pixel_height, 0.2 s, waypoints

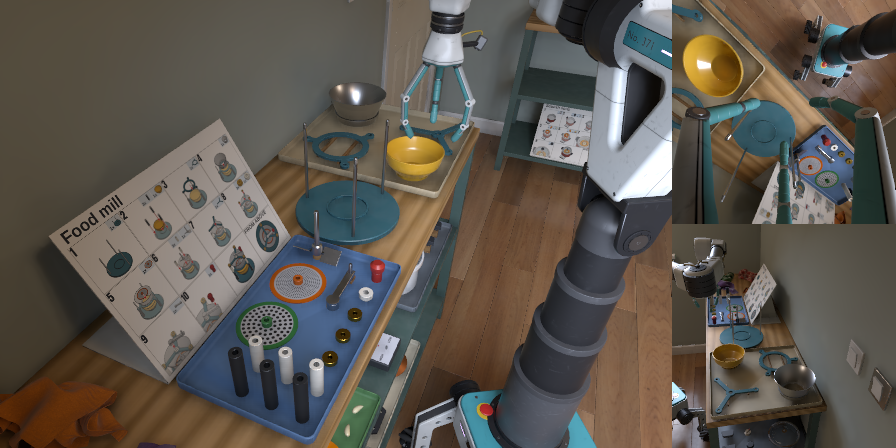R 206 480 956, 0 100 1, -18 1 -98, 86, tips 0 -48 200, 43 25 200, -43 25 200. Base. Camera 717, 0 61 79, 100 -1 0

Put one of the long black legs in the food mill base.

R413141240499486500479t500512500i490494500m510494500 B500500500
